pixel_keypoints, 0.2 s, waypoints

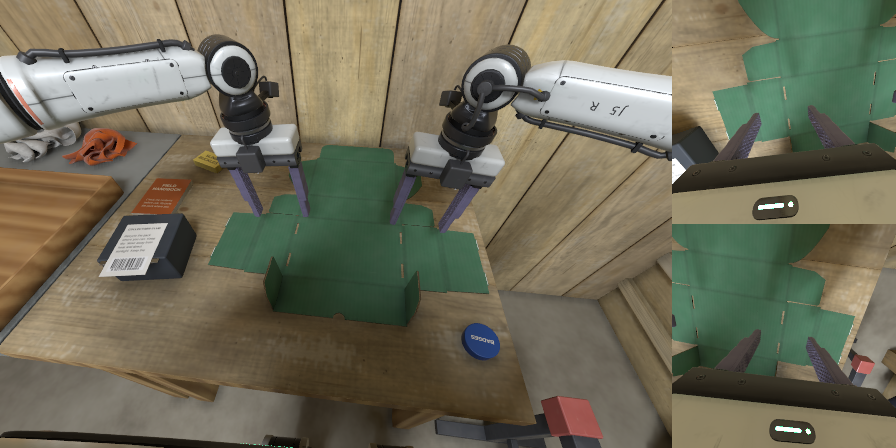R 158 -7 521, -12 64 76, 99 16 2, 85. L -108 -30 540, 12 66 74, 99 1 -16, 88. Base. Camera 483, 0 -65 -76

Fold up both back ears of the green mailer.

R610402585560468575613479569 L427384585467457578419456571 B500500500
